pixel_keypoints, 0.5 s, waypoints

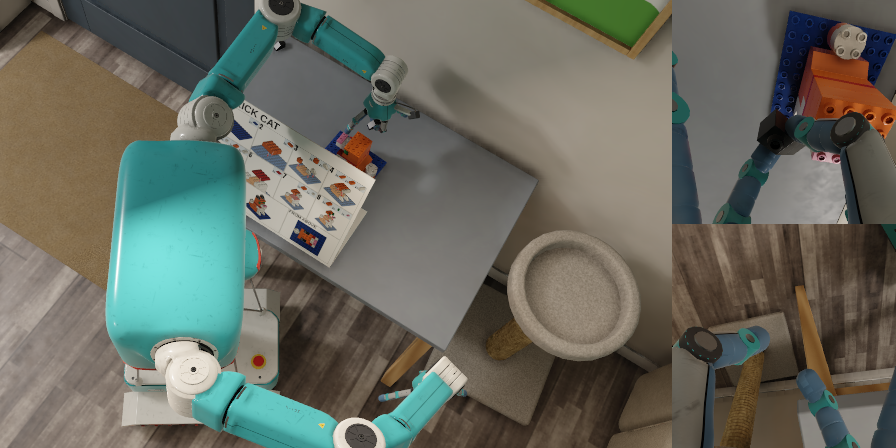R 199 399 1652, -11 39 91, -8 -92 38, 29, tips 0 -21 123, 96 0 109, 0 21 123, -96 0 108. L 101 -261 1845, -11 39 91, 35 88 -33, 9, tips 0 10 122, 85 0 118, 0 -12 122, -76 0 122. Base. Camera 1732, 11 -39 -92

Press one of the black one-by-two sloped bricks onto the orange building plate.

R597741500586773499583737501t500500500m500500500r500500500 L541321492531363493535355492t500473479i500500500m500537465r500500500 B500500500
